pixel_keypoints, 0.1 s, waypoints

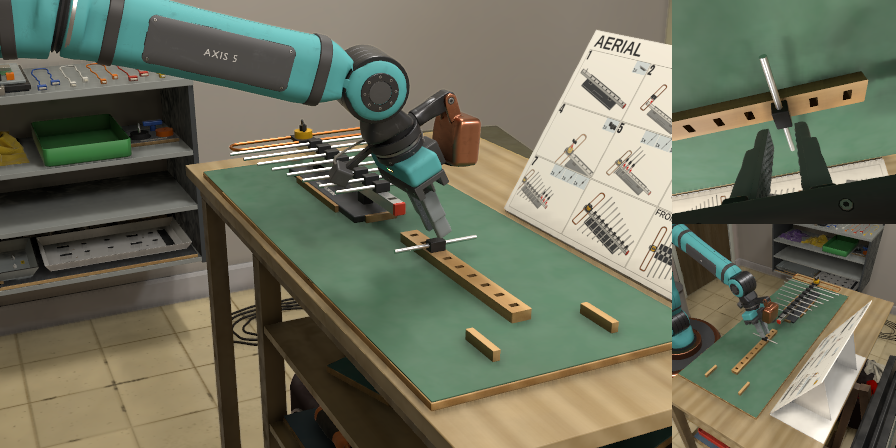R 135 -1 1249, 42 78 47, -39 -31 87, 21. Base. Camera 502, -3 -94 -35

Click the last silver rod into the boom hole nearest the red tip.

R564414507605527506591513506 B500500500
